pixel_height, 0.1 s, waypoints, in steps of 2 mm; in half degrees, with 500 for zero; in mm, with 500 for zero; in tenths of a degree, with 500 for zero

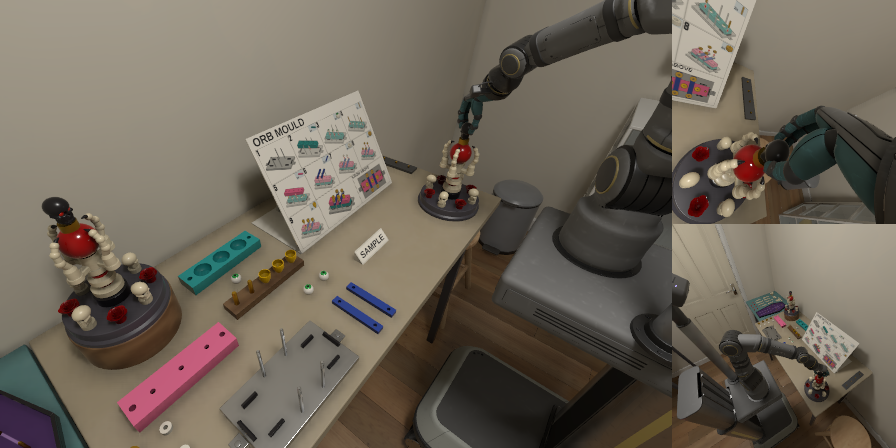R 337 360 821, 0 100 -1, -16 1 99, 27, tips 13 20 104, 20 60 105, 5 60 105. Base. Camera 1400, 0 64 77, 100 0 0

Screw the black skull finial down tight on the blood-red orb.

R467125521501571500486t501511497i499493499m500495498 B500500500
